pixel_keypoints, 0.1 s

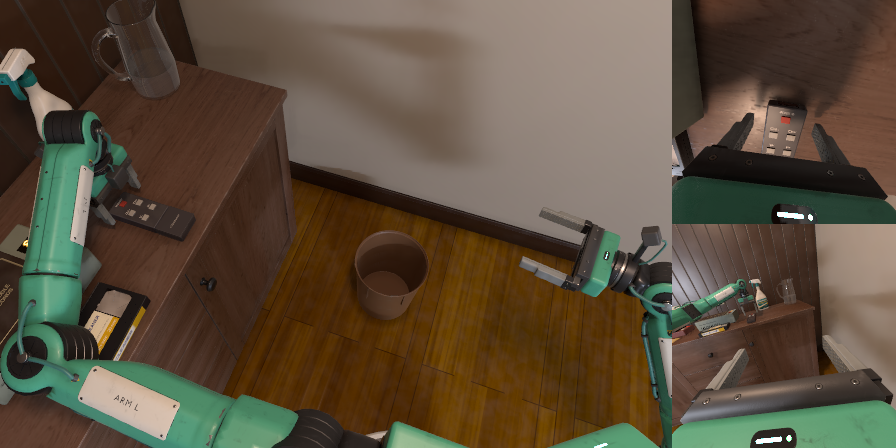R 356 25 835, -86 -39 31, 50 -72 49, 110. L -445 -48 980, 0 52 85, 33 -81 49, 86. Camera 1639, 1 -52 -85

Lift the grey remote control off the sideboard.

R770562500688561500709481500 L265419517303442515276501516
